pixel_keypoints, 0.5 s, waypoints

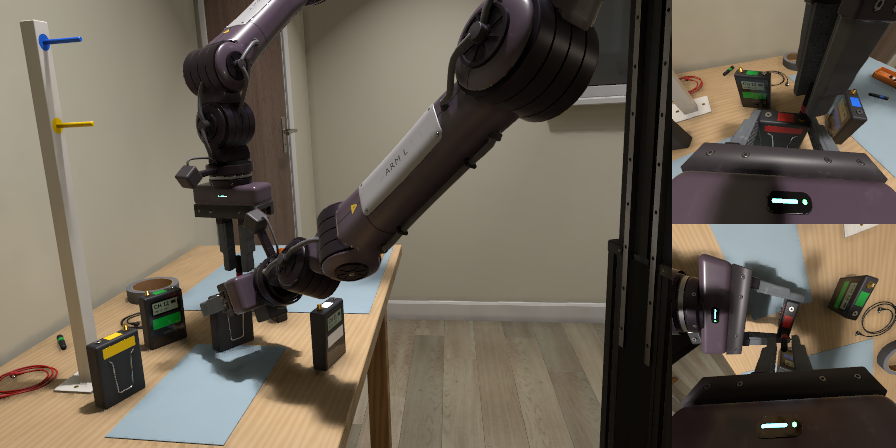R -148 58 865, 5 97 22, -91 -4 41, 21. L -162 116 863, -62 29 72, 70 -20 68, 65. Base. Camera 1145, -6 -97 -22

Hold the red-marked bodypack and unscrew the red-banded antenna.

R394441499401562486404551513 L436588499413604496371625504 B500500500
